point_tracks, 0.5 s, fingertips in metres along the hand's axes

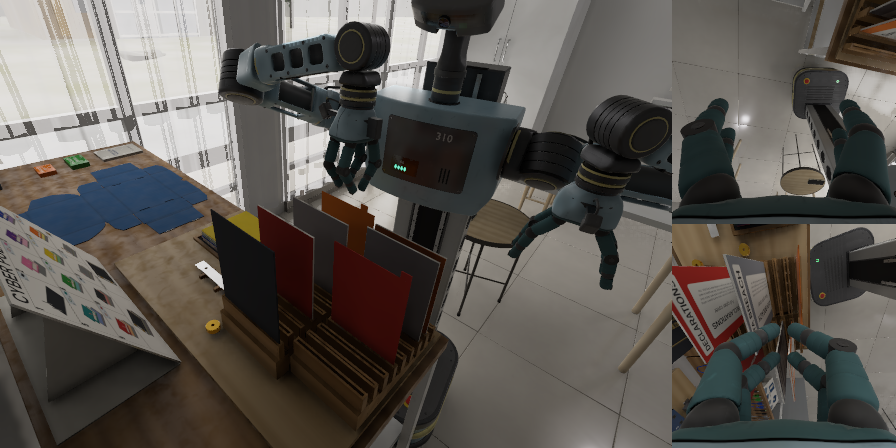R 27 -77 637, -6 88 48, 74 -28 61, 7, tips 18 -12 131, 19 12 131, -19 12 131, -19 -12 131. L 366 58 570, -5 84 55, -85 -32 42, 112, tips 19 66 131, 19 -66 131, -19 -66 131, -19 66 131. Base. Camera 576, 5 -84 -55
0: (355.6, 113.6, 0.579)
1: (344.2, 182.5, 0.629)
2: (354.8, 179.4, 0.645)
3 thumb: (0.018, -0.012, 0.131)
4 index: (0.019, 0.012, 0.131)
5 middle: (-0.019, 0.012, 0.131)
6 ring: (-0.019, -0.012, 0.131)
10: (591.6, 194.0, 0.504)
11: (515.8, 244.6, 0.598)
12: (606.0, 274.1, 0.542)
13 thumb: (0.019, 0.066, 0.131)
14 index: (0.019, -0.066, 0.131)
15 middle: (-0.019, -0.066, 0.131)
16 ring: (-0.019, 0.066, 0.131)
base: (0.000, 0.000, 0.000)

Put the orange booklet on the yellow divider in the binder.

0: (418.8, 152.9, 0.538)
1: (397.2, 223.6, 0.583)
2: (405.6, 219.4, 0.602)
3 thumb: (0.018, -0.011, 0.130)
4 index: (0.019, 0.011, 0.131)
5 middle: (-0.019, 0.011, 0.131)
6 ring: (-0.019, -0.011, 0.131)
10: (592.2, 194.2, 0.504)
11: (516.2, 244.7, 0.598)
12: (606.3, 274.3, 0.542)
